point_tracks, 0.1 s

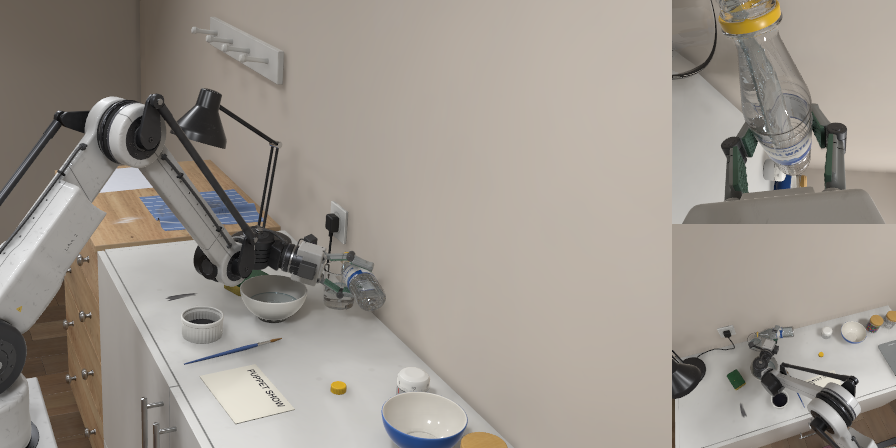R 63 123 1954, 96 28 -7, 24 -91 -35, 56. Camera 925, 6 -93 -36
0: (311.0, 263.7, 1.962)
1: (359.4, 295.0, 1.967)
2: (368.3, 263.8, 1.940)

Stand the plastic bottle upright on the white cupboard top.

0: (311.0, 265.0, 1.963)
1: (359.5, 295.4, 1.968)
2: (368.0, 266.8, 1.942)
